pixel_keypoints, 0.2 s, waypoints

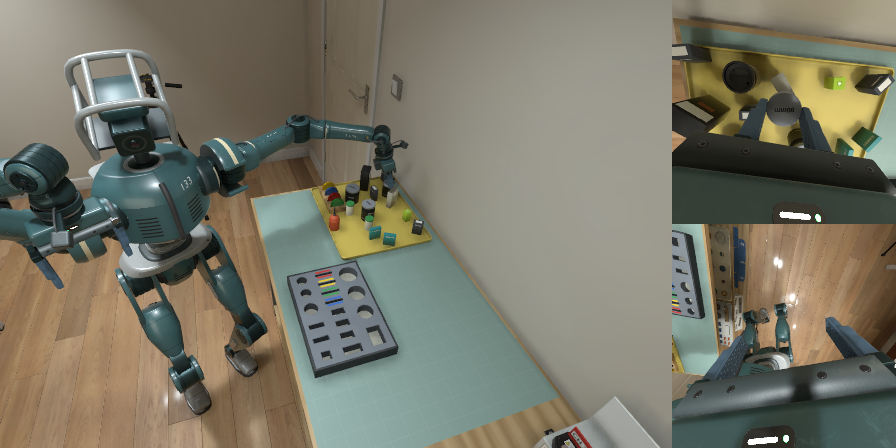R -450 75 701, -2 75 66, -73 44 -52, 110. L 209 -169 1497, 21 71 67, 18 65 -74, 45. Base. Camera 984, 2 -75 -66

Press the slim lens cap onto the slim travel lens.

R229485500 L547391519553432524547421517 B500500500
